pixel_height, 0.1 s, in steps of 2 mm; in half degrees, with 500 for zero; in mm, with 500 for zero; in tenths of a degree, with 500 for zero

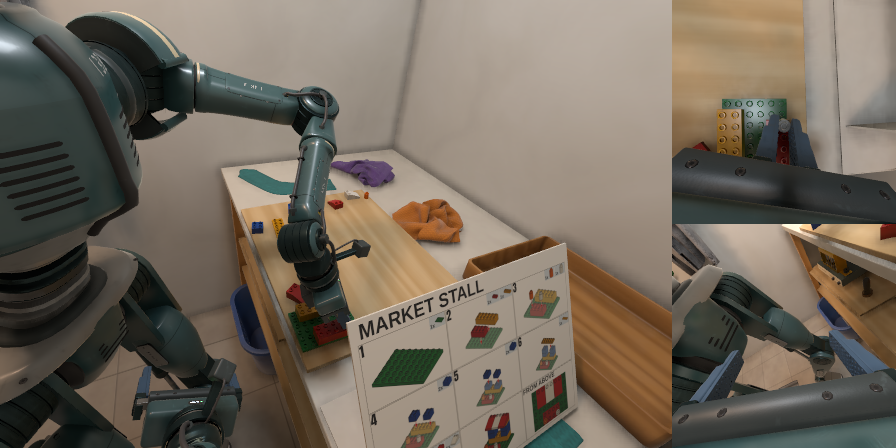R -199 510 282, -42 42 80, 89 35 28, 110. L 56 495 400, 41 91 6, 20 -2 -98, 14. Base. Camera 1361, 5 57 82, 100 -8 0

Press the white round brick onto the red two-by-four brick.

R188374425 L342316433500500500486 B500500500
